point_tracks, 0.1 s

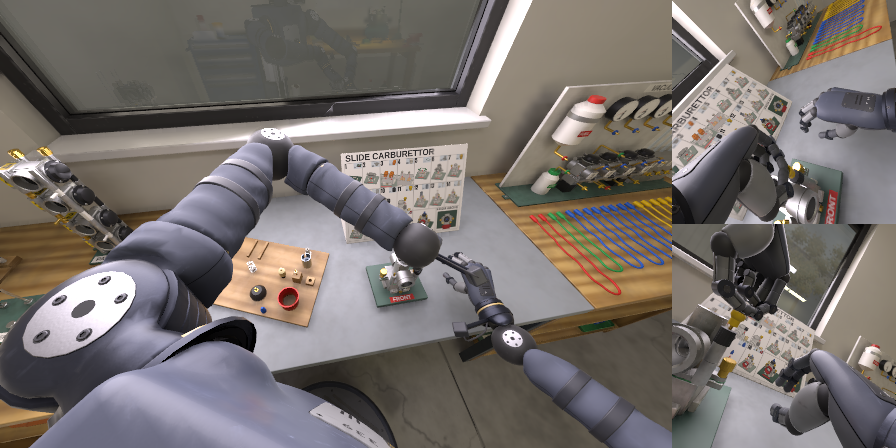R 317 128 637, -16 -5 99, 5 -100 -4, 23, tips 15 28 124, 24 66 125, 6 66 126, -10 40 66, -21 39 60. L 214 100 567, 4 64 77, -60 63 -50, 0, tips 17 -39 105, 20 -50 107, 6 -44 69, -10 -41 61, -21 -40 55. Base. Head 32 48. Camera 632, 0 -67 -74
0: (480.3, 280.7, 0.519)
1: (445.9, 275.4, 0.638)
2: (447.0, 260.4, 0.636)
3: (0.015, 0.028, 0.124)
4: (0.024, 0.066, 0.125)
5: (0.006, 0.066, 0.126)
6: (-0.010, 0.040, 0.066)
7: (-0.021, 0.039, 0.060)
10: (433.9, 234.0, 0.475)
11: (418.0, 265.4, 0.562)
12: (421.2, 259.7, 0.572)
13: (0.017, -0.039, 0.105)
14: (0.020, -0.050, 0.107)
15: (0.006, -0.044, 0.069)
16: (-0.010, -0.041, 0.061)
17: (-0.021, -0.040, 0.055)
base: (0.000, 0.000, 0.000)
head: (0.566, 0.838)

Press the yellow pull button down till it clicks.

0: (480.1, 280.4, 0.520)
1: (445.8, 275.2, 0.639)
2: (446.9, 260.3, 0.637)
3: (0.014, 0.028, 0.124)
4: (0.023, 0.066, 0.125)
5: (0.005, 0.066, 0.126)
7: (-0.022, 0.039, 0.060)
10: (431.9, 236.7, 0.484)
11: (416.2, 267.4, 0.571)
12: (419.4, 261.7, 0.581)
13: (0.018, -0.045, 0.103)
14: (0.021, -0.045, 0.104)
15: (0.006, -0.044, 0.066)
16: (-0.010, -0.042, 0.059)
17: (-0.021, -0.040, 0.054)
